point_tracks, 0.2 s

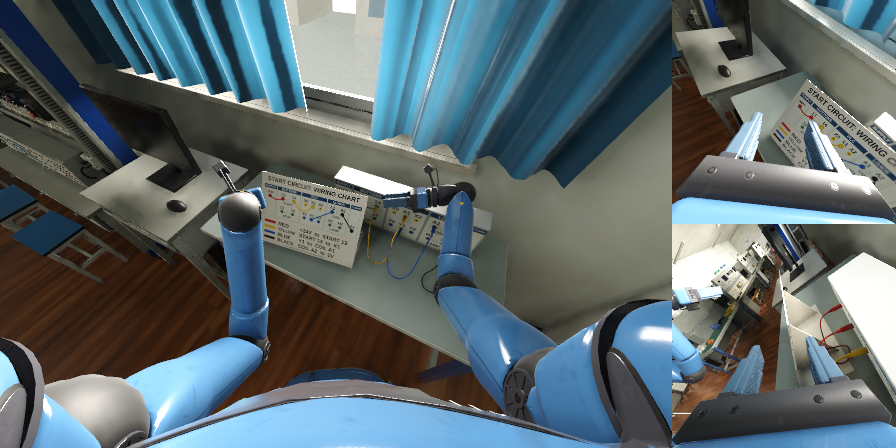R 176 -80 784, -94 5 33, 30 -35 89, 60. L -254 -76 647, -32 -25 92, 92 -31 24, 60. Base. Camera 847, 0 -61 -79
0: (425.0, 196.2, 0.744)
1: (385.8, 202.6, 0.748)
2: (388.1, 196.5, 0.819)
10: (242.1, 202.9, 0.538)
11: (258.5, 191.8, 0.657)
12: (229.5, 199.8, 0.638)
base: (0.000, 0.000, 0.000)

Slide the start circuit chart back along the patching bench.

0: (428.6, 194.6, 0.736)
1: (389.0, 201.2, 0.740)
2: (391.0, 195.2, 0.812)
10: (242.0, 202.9, 0.538)
11: (258.4, 191.8, 0.657)
12: (229.4, 199.8, 0.638)
